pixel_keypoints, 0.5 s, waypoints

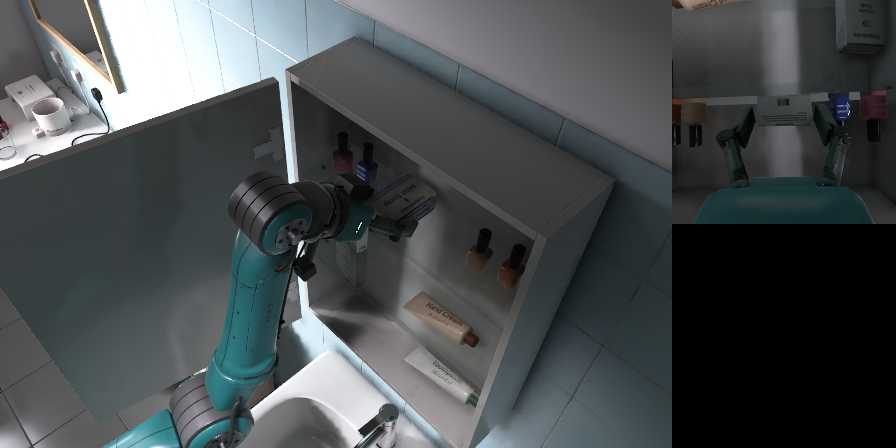R 73 -19 837, 63 -2 78, -66 -54 52, 76. Camera 2203, -1 -68 -73

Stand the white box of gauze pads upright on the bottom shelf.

R454560477531532484494499462
